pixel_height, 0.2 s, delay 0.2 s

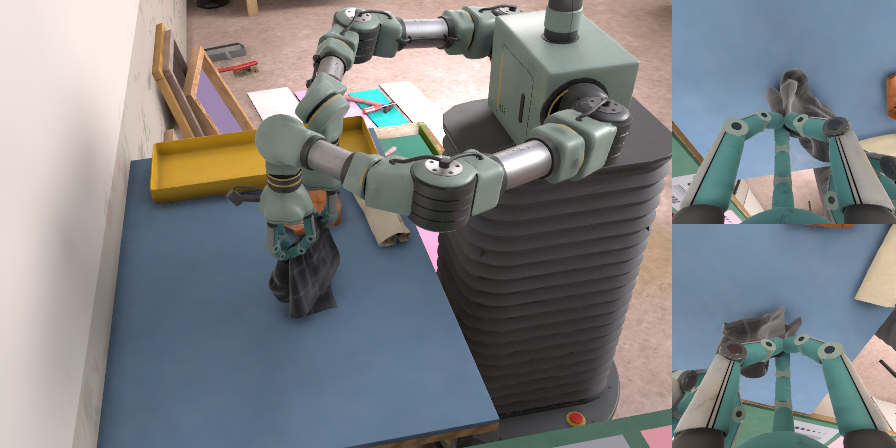R -70 807 1036, -7 100 -1, 99 7 -8, 0, tips 0 -8 143, 6 2 142, -10 4 144. L -132 807 944, -6 100 -1, -43 -2 90, 1, tips 0 9 143, 7 -5 143, -5 -6 142. Base. Camera 961, -3 62 78, 100 5 0

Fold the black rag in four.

R301208163501479506499t500509495i489495492m515492490 L274243163501479506499t500490495i487508491m510509492 B500500500
